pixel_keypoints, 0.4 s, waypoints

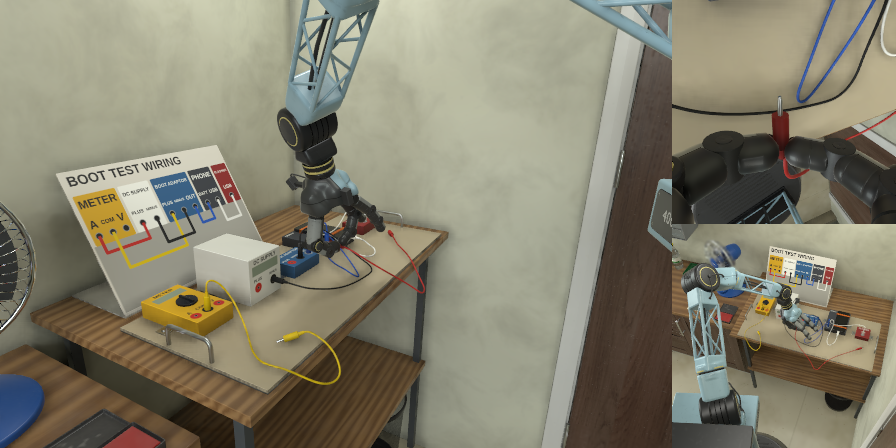R 9 46 964, 22 81 54, 66 -53 53, 3, tips 0 -16 158, 30 105 172, 0 11 160, -30 98 175. Base. Camera 452, 0 -95 -32

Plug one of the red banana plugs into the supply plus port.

R455502413471575432475565430t500508496i500493503m500487493r500498501 B500500500
